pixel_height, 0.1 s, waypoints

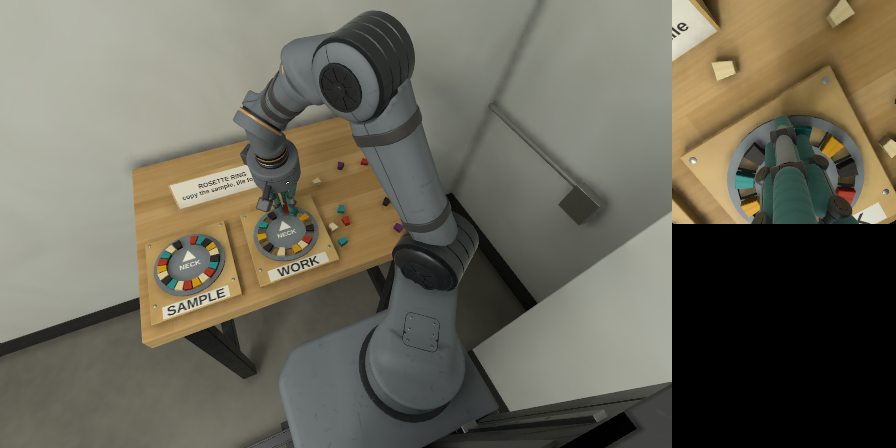R -125 638 490, -1 99 15, 84 -7 54, 17. Base. Head -22 56. Camera 682, 0 83 56, 100 0 0

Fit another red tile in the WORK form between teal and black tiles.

R285206039500501500494 B500500500 E500499
